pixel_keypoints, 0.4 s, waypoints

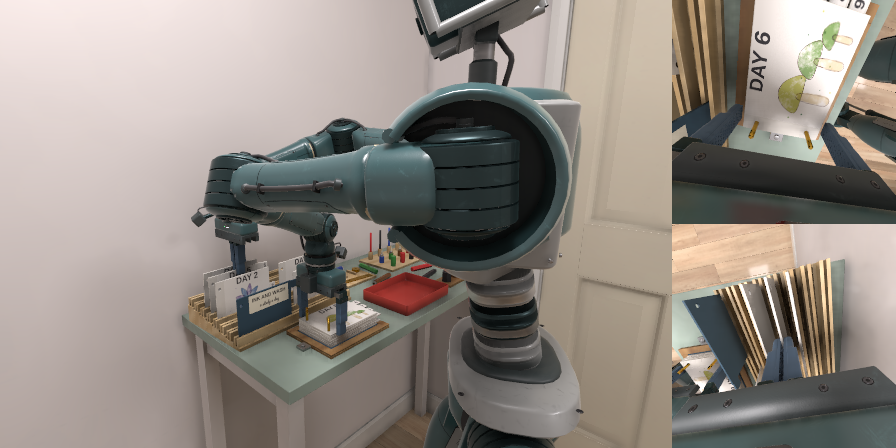R -232 106 955, 1 97 24, -74 -15 66, 2. L -32 210 878, 1 98 22, 70 15 -69, 110. Base. Camera 452, -1 -97 -23

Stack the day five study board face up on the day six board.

R399485498405559500401557495 L484555496506647497466620497 B500500500
